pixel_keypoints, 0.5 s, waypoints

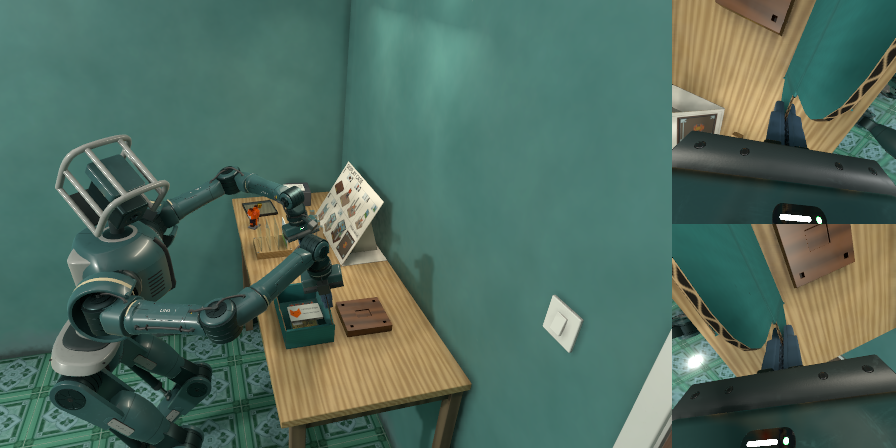R -23 227 1377, 16 79 59, 98 -20 0, 2. L -97 98 1609, 20 87 45, -89 35 -29, 2. Base. Camera 1029, 5 -88 -48

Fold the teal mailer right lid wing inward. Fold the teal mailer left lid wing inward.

R479571503482615505493617498 L459499495464548492471540500 B500500500
